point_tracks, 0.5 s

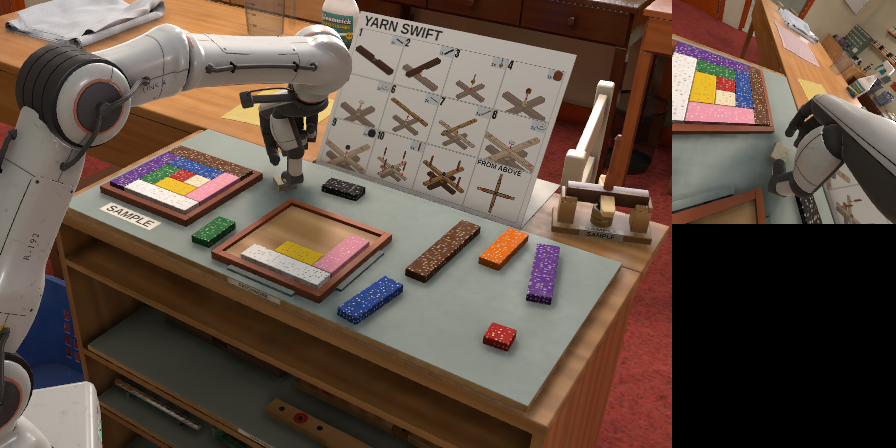R -97 -92 1424, -2 85 53, -37 -50 78, 31, tips 23 30 157, 23 103 159, 9 62 105, -14 57 94, -30 56 84. Base. Camera 1563, 1 -85 -52
0: (279.4, 110.1, 1.360)
1: (285.4, 178.2, 1.404)
2: (276.5, 165.4, 1.444)
3: (0.023, 0.030, 0.157)
4: (0.023, 0.103, 0.159)
5: (0.009, 0.062, 0.105)
6: (-0.014, 0.057, 0.094)
7: (-0.030, 0.056, 0.084)
base: (0.000, 0.000, 0.000)

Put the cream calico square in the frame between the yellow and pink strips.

0: (279.6, 112.6, 1.361)
1: (285.4, 180.3, 1.406)
2: (276.6, 167.1, 1.446)
7: (-0.031, 0.056, 0.083)
